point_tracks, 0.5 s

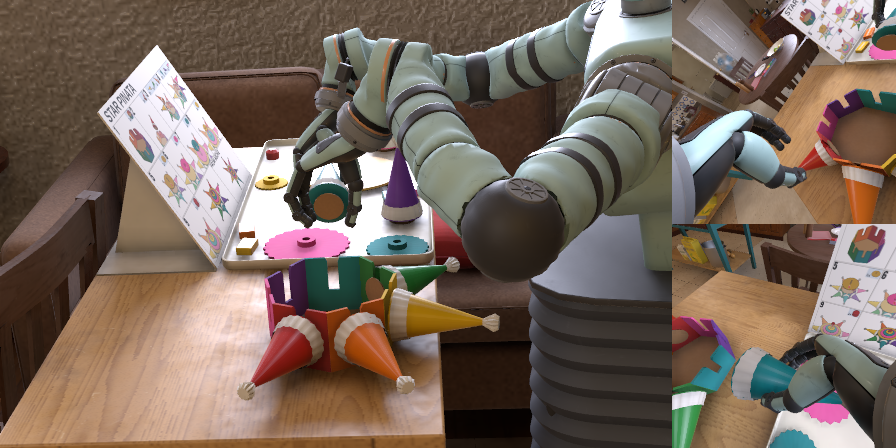R -12 -58 1662, 33 90 -27, -89 40 24, 40, tips 13 13 105, 18 67 105, 3 65 105. L -7 -9 1322, 6 92 38, 95 6 -31, 36, tips 13 -15 105, 18 -64 105, 3 -64 105. Base. Camera 716, -7 -92 -38
0: (300.4, 113.1, 1.695)
1: (344.6, 175.6, 1.655)
2: (308.7, 192.1, 1.669)
3: (0.013, 0.013, 0.105)
4: (0.018, 0.067, 0.105)
5: (0.003, 0.065, 0.105)
10: (321.7, 118.1, 1.277)
11: (351.5, 216.9, 1.314)
12: (306.2, 214.1, 1.331)
13: (0.013, -0.015, 0.105)
14: (0.018, -0.064, 0.105)
15: (0.003, -0.064, 0.105)
base: (0.000, 0.000, 0.000)

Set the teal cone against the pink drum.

0: (303.5, 139.3, 1.638)
1: (343.9, 201.9, 1.584)
2: (316.1, 216.0, 1.594)
3: (0.014, 0.029, 0.102)
4: (0.017, 0.057, 0.104)
5: (0.003, 0.060, 0.104)
10: (321.8, 118.6, 1.276)
11: (351.6, 217.4, 1.313)
12: (306.3, 214.6, 1.331)
13: (0.013, -0.014, 0.105)
15: (0.004, -0.063, 0.105)
